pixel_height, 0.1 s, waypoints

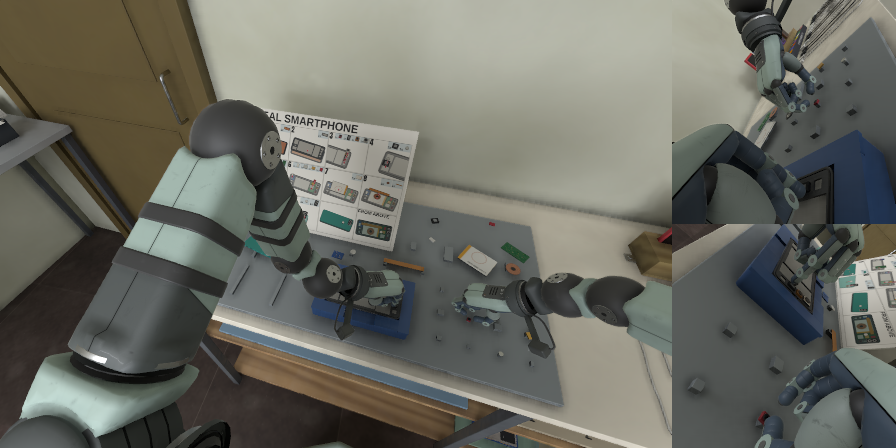R 287 612 285, 0 100 1, -83 0 56, 5, tips 15 27 90, 15 52 92, 6 36 62, -8 34 56. L 121 587 305, 29 95 8, -92 30 -24, 0, tips 18 -37 67, 15 -40 104, 5 -36 62, -8 -33 56. Base. Head 22 48. Camera 643, 0 74 67, 100 0 0

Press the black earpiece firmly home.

R467317026500505501500t500501500i500500500m500500500r500500500 L389306036499499503501t500500500i500500499m500500500r500500500 B500500500
